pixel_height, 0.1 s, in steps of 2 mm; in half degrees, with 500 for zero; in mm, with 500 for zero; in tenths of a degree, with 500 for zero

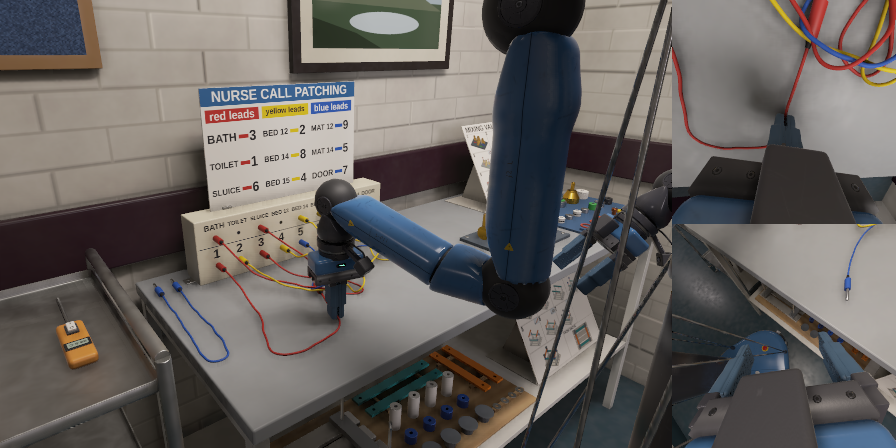R 444 387 789, -68 73 4, 5 0 100, 94. L -1 465 784, 0 100 3, 92 -1 39, 3. Base. Camera 1269, 0 35 94, 100 0 0

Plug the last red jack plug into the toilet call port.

R571272441 L335311401500501500497 B500500500
